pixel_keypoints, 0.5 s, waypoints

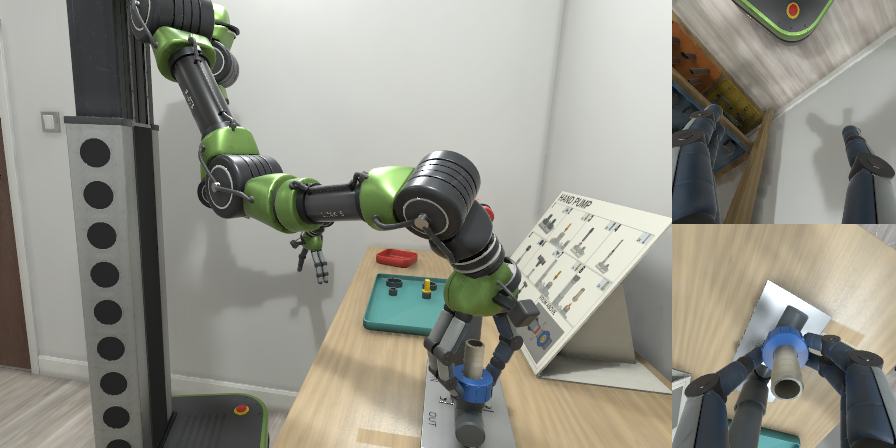R 167 188 480, -4 98 17, -95 1 -32, 38, tips 0 -27 144, 12 29 146, -12 26 146. L -87 171 1350, -3 98 18, -59 -16 79, 126, tips 0 75 145, 12 -74 147, -12 -74 147. Camera 1103, 3 -98 -18

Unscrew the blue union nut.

R643586497629712522641741472t500517495i500486497m500488497 L475521500
